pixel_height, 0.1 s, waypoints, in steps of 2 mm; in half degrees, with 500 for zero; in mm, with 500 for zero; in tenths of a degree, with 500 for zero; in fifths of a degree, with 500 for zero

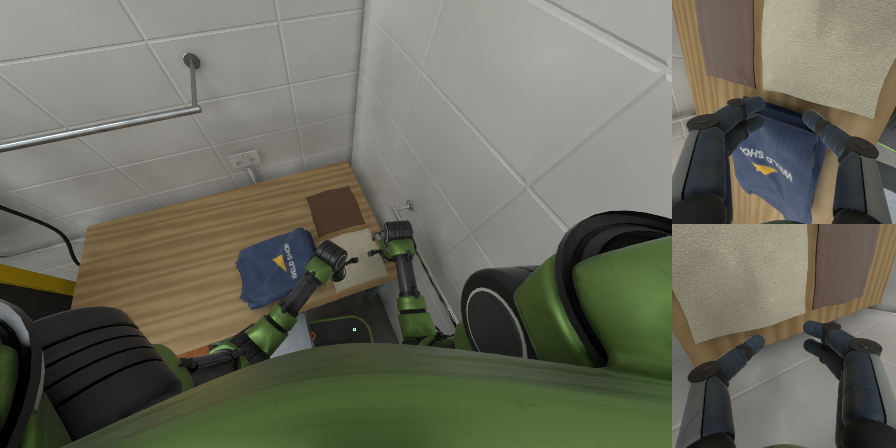R 177 859 357, -16 86 49, -28 -51 81, 42, tips 0 -30 145, 12 29 146, -12 29 147. L -10 860 291, -7 85 53, 28 52 -80, 42, tips 0 30 145, 12 -29 147, -12 -29 147. Base. Head -8 62. Camera 1806, 0 88 47, 100 0 0

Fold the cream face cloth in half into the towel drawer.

R377244463490500497499t500500500i500500500m500500500 L333259462490500497499t500500500i500500500m500501500 B500500500
